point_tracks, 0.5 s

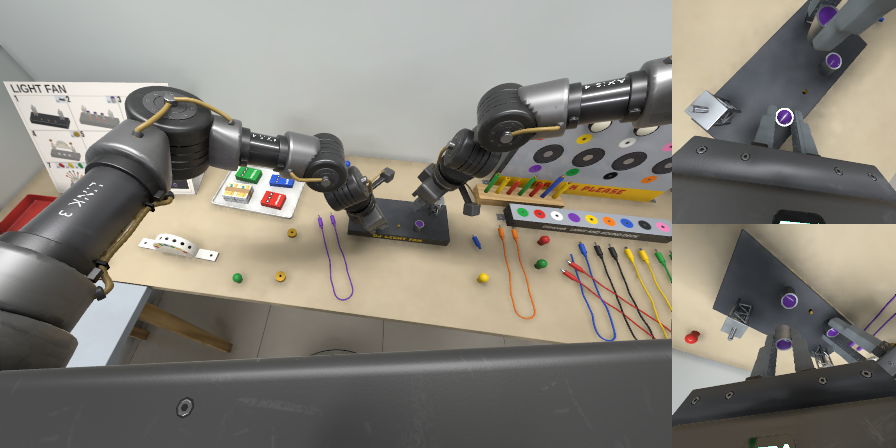R 210 -54 677, -17 35 92, -74 57 -36, 21. L 117 -9 706, 47 29 83, 38 78 -49, 22. Base. Camera 642, 0 -54 -84
0: (444.2, 177.6, 0.566)
1: (423.2, 197.5, 0.684)
2: (413.0, 206.3, 0.669)
10: (361.7, 203.5, 0.606)
11: (383.1, 225.7, 0.696)
12: (375.8, 213.4, 0.716)
base: (0.000, 0.000, 0.000)

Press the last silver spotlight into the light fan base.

0: (444.1, 177.1, 0.568)
1: (420.7, 199.3, 0.682)
2: (415.6, 203.6, 0.675)
10: (362.0, 203.4, 0.608)
11: (380.7, 222.9, 0.704)
12: (377.2, 217.0, 0.713)
